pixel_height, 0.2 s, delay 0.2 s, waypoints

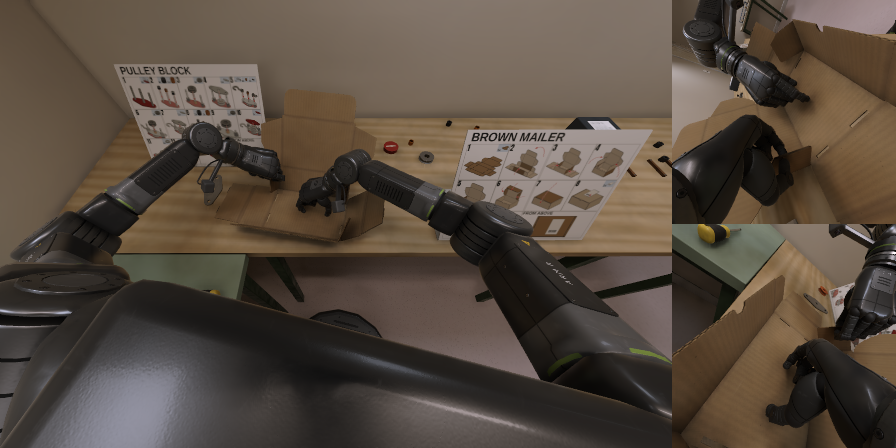R -66 578 383, 0 100 0, -99 0 16, 39, tips 15 9 124, 15 83 125, 6 43 73, -10 40 65, -21 39 59. L -190 528 471, 8 91 40, -98 0 18, 0, tips 17 -36 106, 19 -50 108, 6 -45 63, -10 -43 56, -22 -42 51. Base. Head 14 59. Camera 595, 0 86 51, 100 0 0

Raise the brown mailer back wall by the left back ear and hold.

R316215000499500500501t500501500i500501500m500500499r500500500l501500499 L272187054518500497500t502495497i501505496m500500500r500500500l501500500 B500500500 E503495
